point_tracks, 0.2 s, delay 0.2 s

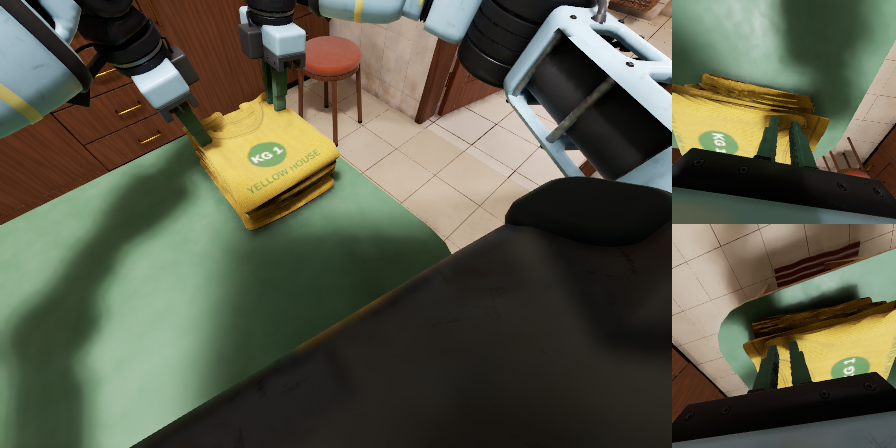R -106 -219 488, -12 60 79, 60 68 -43, 16. L -218 -145 442, 12 44 89, -61 -67 42, 16. Base. Head -30 58. Camera 396, 0 -53 -85
0: (270.4, 17.6, 0.394)
1: (269.8, 93.8, 0.496)
2: (280.1, 103.6, 0.481)
10: (142.8, 59.2, 0.336)
11: (194.0, 126.1, 0.450)
12: (203.0, 138.3, 0.435)
base: (0.000, 0.000, 0.000)
head: (-0.524, 1.011)

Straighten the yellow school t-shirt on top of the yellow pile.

0: (269.8, 20.0, 0.399)
1: (269.5, 95.2, 0.501)
2: (278.9, 104.2, 0.486)
10: (143.6, 61.1, 0.340)
11: (194.5, 127.2, 0.454)
12: (202.7, 138.4, 0.440)
head: (-0.521, 1.011)
